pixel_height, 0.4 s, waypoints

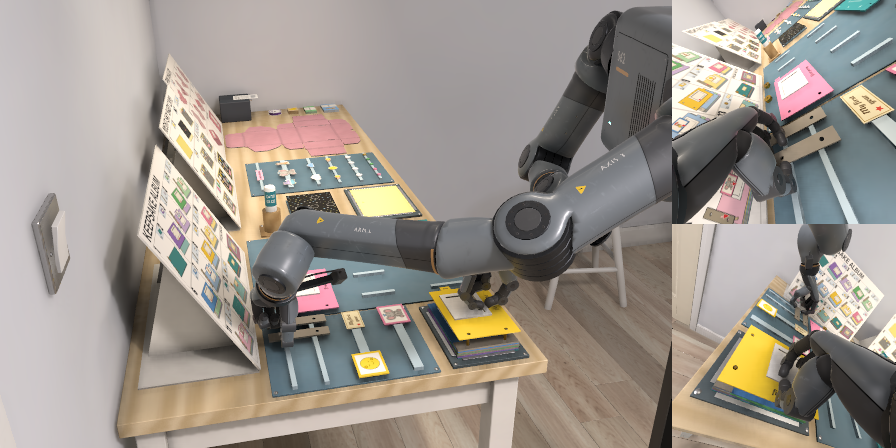R 231 608 959, -6 100 -1, -100 -6 -2, 0, tips 17 36 109, 25 54 110, 6 45 64, -14 43 56. L -114 642 935, 0 100 0, 36 -1 -93, 12, tips 17 -27 108, 26 -66 109, 6 -44 75, -13 -41 66. Base. Camera 649, -1 42 91, 100 3 0

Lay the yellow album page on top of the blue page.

R481308036t506524485i499478482m500500500r500500500 L281336008500500500501t500500500i500500500m500500500r500500500
